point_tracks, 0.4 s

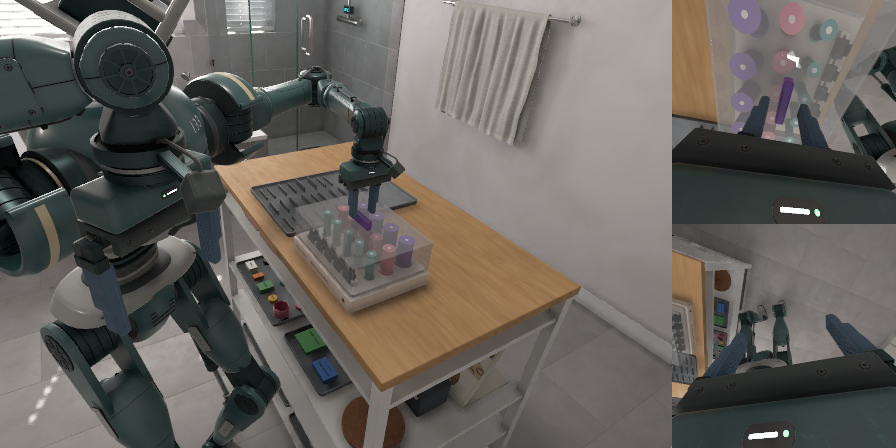R -165 57 425, -5 84 53, -46 46 -76, 110. L 61 -33 995, -4 84 54, -87 24 -44, 40. Base. Camera 662, 5 -84 -53
0: (145.0, 170.0, 0.361)
1: (212.5, 247.8, 0.474)
2: (111.5, 322.2, 0.375)
10: (365.5, 161.2, 0.931)
11: (350.4, 211.9, 0.982)
12: (372.4, 206.1, 1.009)
base: (0.000, 0.000, 0.000)

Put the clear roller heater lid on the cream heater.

0: (144.9, 170.2, 0.361)
1: (212.5, 247.9, 0.474)
2: (111.5, 322.4, 0.375)
10: (356.2, 153.4, 0.872)
11: (340.6, 207.7, 0.923)
12: (364.3, 201.7, 0.949)
